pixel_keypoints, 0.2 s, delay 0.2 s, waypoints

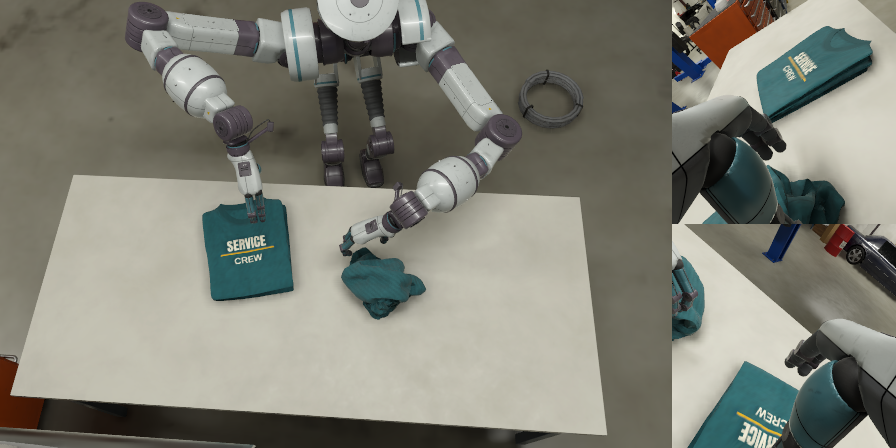R -236 -82 1765, 3 42 91, 15 90 -42, 119, tips 21 -14 152, 30 130 154, 6 130 155. L 93 61 1840, 4 42 91, 97 -22 6, 93, tips 22 -1 153, 30 -114 155, 6 -115 154. Base. Camera 2638, -3 -42 -91

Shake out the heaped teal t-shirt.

R414428500 L529504500545522500513534500t500500500i500500500m500500500 B500500500
